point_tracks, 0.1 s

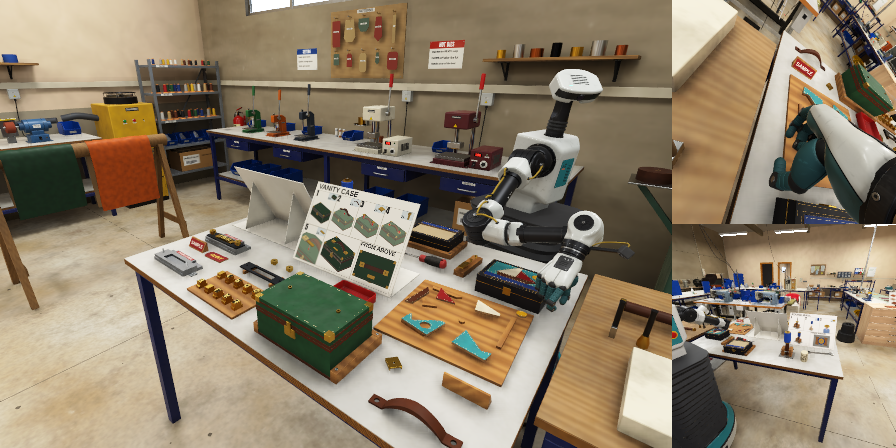R 571 217 969, 0 93 37, -80 22 -56, 20, tips 17 22 107, 17 71 108, 7 44 74, -10 41 66, -21 40 59. Base. Camera 1457, 0 -93 -37
0: (566.0, 265.7, 0.925)
1: (559.1, 304.1, 0.981)
2: (551.8, 309.5, 0.958)
3: (0.017, 0.022, 0.107)
4: (0.017, 0.071, 0.108)
5: (0.007, 0.044, 0.074)
6: (-0.010, 0.041, 0.066)
7: (-0.021, 0.040, 0.059)
base: (0.000, 0.000, 0.000)

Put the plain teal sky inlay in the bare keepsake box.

0: (565.8, 266.9, 0.917)
1: (558.7, 305.5, 0.972)
2: (551.5, 310.9, 0.950)
6: (-0.010, 0.041, 0.065)
